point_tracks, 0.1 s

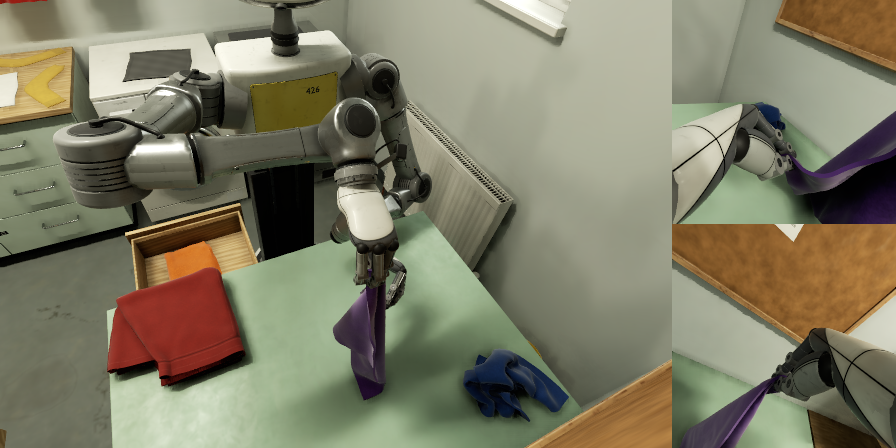R 61 82 587, 0 83 56, 24 55 -80, 0, tips 18 46 135, 26 55 136, 8 55 137, -11 52 131. L 123 193 905, -16 96 -24, -99 -13 10, 0, tips 17 -42 135, 26 -52 135, 8 -54 137, -11 -51 131. Base. Camera 1748, 5 -66 -75
0: (378.4, 210.9, 0.519)
1: (371.2, 270.3, 0.595)
2: (375.2, 278.5, 0.579)
3: (0.018, 0.046, 0.135)
4: (0.026, 0.055, 0.136)
5: (0.008, 0.055, 0.137)
6: (-0.011, 0.052, 0.131)
10: (390.5, 253.5, 0.933)
11: (380.7, 300.4, 0.906)
12: (388.8, 301.7, 0.904)
13: (0.017, -0.042, 0.135)
14: (0.026, -0.052, 0.135)
15: (0.008, -0.054, 0.137)
16: (-0.011, -0.051, 0.131)
base: (0.000, 0.000, 0.000)

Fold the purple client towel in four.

0: (370.7, 211.5, 0.525)
1: (367.0, 270.3, 0.601)
2: (371.4, 278.3, 0.584)
3: (0.024, 0.088, 0.109)
4: (0.018, 0.028, 0.122)
5: (0.005, 0.038, 0.128)
10: (405.6, 247.6, 0.921)
11: (392.0, 294.0, 0.904)
12: (400.1, 295.9, 0.899)
13: (0.023, -0.085, 0.110)
14: (0.018, -0.028, 0.122)
15: (0.005, -0.038, 0.128)
